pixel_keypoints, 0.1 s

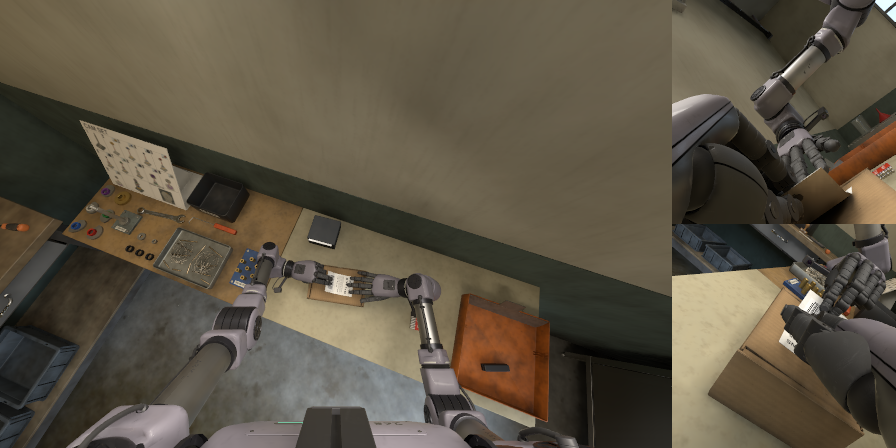R 145 268 871, -21 36 91, -97 -21 -14, 29, tips 55 104 74, 30 143 97, 5 154 102, -20 145 97, -44 122 86. L -31 218 844, 80 35 49, -57 19 80, 0, tips 15 -41 124, 21 -52 126, 5 -52 125, -12 -43 56, -28 -41 51. Base. Head 0 69. Camera 965, 0 -36 -93

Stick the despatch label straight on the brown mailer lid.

R545597520537602517528599519i500500500r500500500l500500500 L463573505488585505491585505t502487495i499511495m500505497r500500500l500500500 B500500500
